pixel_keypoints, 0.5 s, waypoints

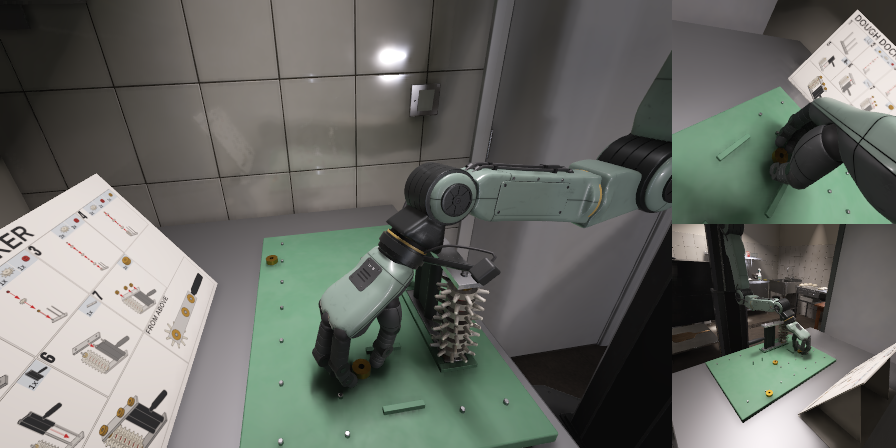R 37 199 449, 4 89 46, -91 22 -36, 28, tips 20 33 149, 31 79 150, 8 80 150, -13 48 80. Base. Camera 422, -4 -89 -46

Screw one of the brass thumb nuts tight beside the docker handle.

R525609500532701491517711509t500508499i500495500m500494500r500500500 B500500500
